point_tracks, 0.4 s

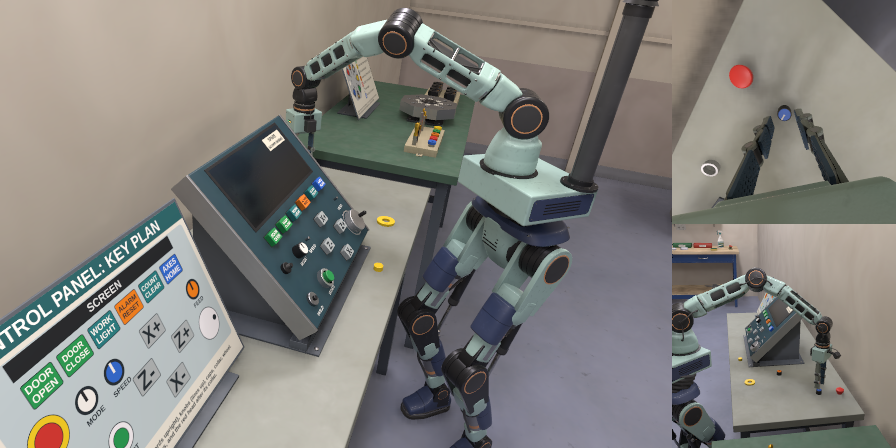R -112 -183 1644, -9 88 47, 83 -20 52, 39. Base. Camera 1480, 9 -88 -47
0: (301.9, 129.0, 1.588)
1: (291.7, 166.7, 1.629)
2: (307.6, 164.1, 1.660)
base: (0.000, 0.000, 0.000)

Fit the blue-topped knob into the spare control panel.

0: (301.7, 136.6, 1.599)
1: (291.5, 173.8, 1.641)
2: (307.3, 171.1, 1.671)
